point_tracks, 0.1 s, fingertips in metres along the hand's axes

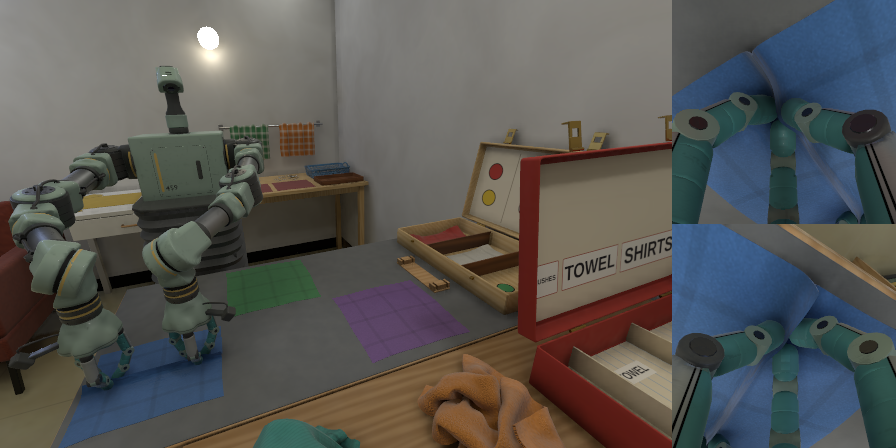R -439 299 593, 3 93 35, -35 -32 88, 6, tips 0 -8 146, 10 7 147, -10 7 147. L -289 276 643, 3 93 36, 35 32 -88, 4, tips 0 7 146, 10 -7 146, -10 -6 146. Base. Camera 484, -3 -94 -34
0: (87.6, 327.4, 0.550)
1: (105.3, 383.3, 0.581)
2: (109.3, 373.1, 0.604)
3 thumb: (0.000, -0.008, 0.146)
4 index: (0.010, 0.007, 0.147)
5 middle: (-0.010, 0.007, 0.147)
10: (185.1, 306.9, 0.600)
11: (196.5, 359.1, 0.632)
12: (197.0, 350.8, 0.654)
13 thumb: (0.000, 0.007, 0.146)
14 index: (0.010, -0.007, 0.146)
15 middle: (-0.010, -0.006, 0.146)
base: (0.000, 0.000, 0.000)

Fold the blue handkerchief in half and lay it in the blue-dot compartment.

0: (87.3, 326.4, 0.549)
1: (105.5, 381.0, 0.584)
2: (108.6, 373.1, 0.601)
3 thumb: (0.000, -0.003, 0.144)
4 index: (0.010, 0.005, 0.147)
5 middle: (-0.010, 0.006, 0.147)
10: (184.9, 305.6, 0.599)
11: (196.4, 357.2, 0.633)
12: (196.8, 350.2, 0.651)
13 thumb: (0.000, 0.003, 0.144)
14 index: (0.010, -0.006, 0.146)
15 middle: (-0.010, -0.006, 0.147)
